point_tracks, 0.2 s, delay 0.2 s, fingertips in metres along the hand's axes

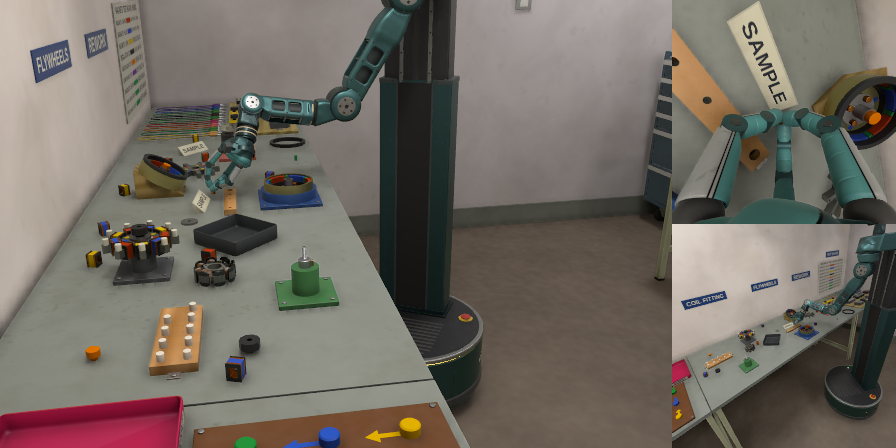R -342 -108 1783, -63 77 11, -57 -55 60, 1, tips 0 -10 152, 5 3 149, -9 5 152. Base. Camera 1321, -2 -94 -34
0: (237.9, 150.0, 1.769)
1: (213.1, 186.0, 1.776)
2: (209.6, 182.0, 1.789)
3 thumb: (0.000, -0.010, 0.152)
4 index: (0.005, 0.003, 0.149)
5 middle: (-0.009, 0.005, 0.152)
base: (0.000, 0.000, 0.000)

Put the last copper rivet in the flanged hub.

0: (234.4, 143.5, 1.778)
1: (215.8, 181.2, 1.807)
2: (213.8, 177.8, 1.822)
3 thumb: (0.000, -0.005, 0.149)
4 index: (0.003, 0.001, 0.149)
5 middle: (-0.002, 0.000, 0.148)
